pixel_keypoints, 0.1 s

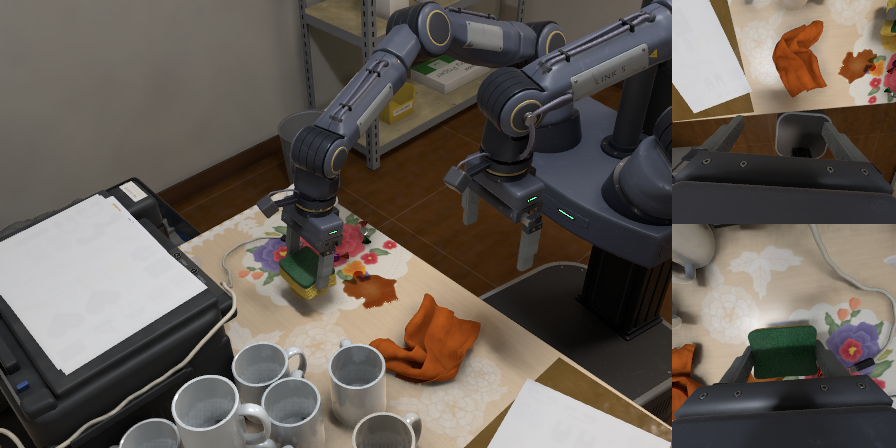R -50 76 1204, -11 84 53, -60 -48 64, 79. L 232 20 1011, 6 77 64, -50 -53 69, 110. Camera 893, -6 -77 -64

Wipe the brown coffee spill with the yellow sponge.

R507465500515576502483534499 L666418500630484500689557500
